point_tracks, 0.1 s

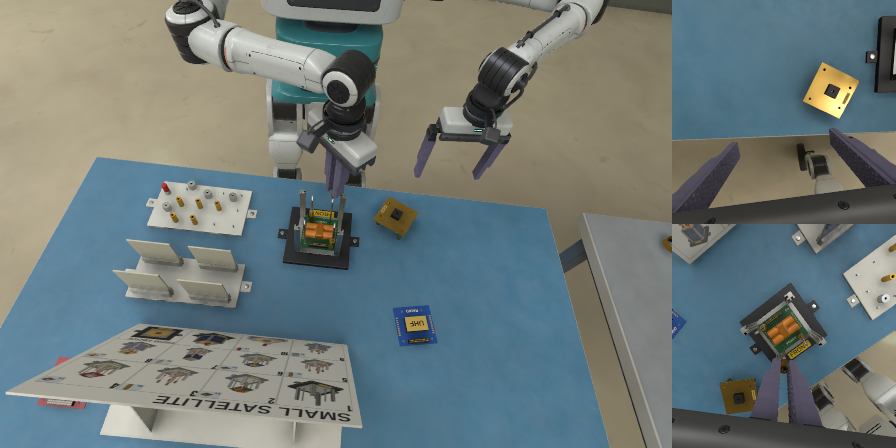R -3 -75 728, -8 51 86, -65 -68 34, 11. L 255 -120 813, -8 51 86, -100 -2 -8, 128. Base. Camera 1603, 8 -51 -86
0: (339.1, 145.7, 0.625)
1: (338.6, 191.4, 0.723)
2: (328.9, 181.7, 0.733)
10: (468.2, 132.2, 0.710)
11: (415.2, 169.4, 0.806)
12: (478.2, 171.5, 0.819)
base: (0.000, 0.000, 0.000)

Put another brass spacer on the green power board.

0: (338.4, 150.7, 0.635)
1: (336.3, 193.3, 0.734)
2: (330.1, 187.0, 0.741)
10: (468.0, 132.2, 0.710)
11: (415.1, 169.4, 0.806)
12: (478.1, 171.5, 0.819)
